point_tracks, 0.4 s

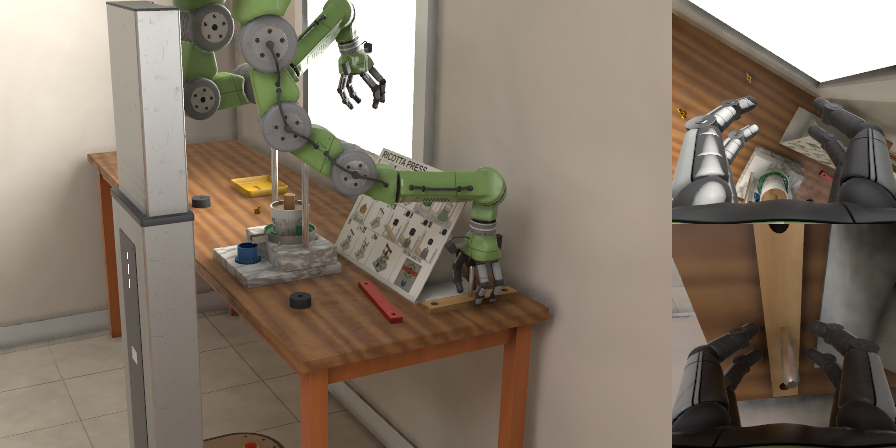R 317 155 2041, -4 93 36, -43 -34 83, 54, tips 18 -35 147, 18 35 147, -18 35 146, -18 -35 147. L 82 -334 2446, 28 84 47, 80 6 -60, 62, tips 18 39 147, 18 -38 147, -18 -39 146, -18 38 146. Base. Camera 1540, 0 -95 -30
0: (479.9, 242.6, 1.998)
1: (484.0, 298.1, 2.010)
2: (465.7, 284.9, 2.072)
3: (0.018, -0.035, 0.147)
4: (0.018, 0.035, 0.147)
5: (-0.018, 0.035, 0.146)
6: (-0.018, -0.035, 0.147)
10: (353.1, 59.7, 2.390)
11: (377.5, 100.1, 2.422)
12: (353.0, 100.6, 2.471)
13: (0.018, 0.039, 0.147)
14: (0.018, -0.038, 0.147)
15: (-0.018, -0.039, 0.146)
16: (-0.018, 0.038, 0.146)
base: (0.000, 0.000, 0.000)

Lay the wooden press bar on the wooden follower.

0: (479.2, 246.3, 2.000)
1: (483.6, 301.6, 2.013)
2: (465.3, 288.4, 2.075)
10: (353.1, 59.7, 2.390)
11: (377.6, 100.1, 2.422)
12: (352.9, 100.7, 2.471)
13: (0.018, 0.040, 0.147)
14: (0.018, -0.039, 0.147)
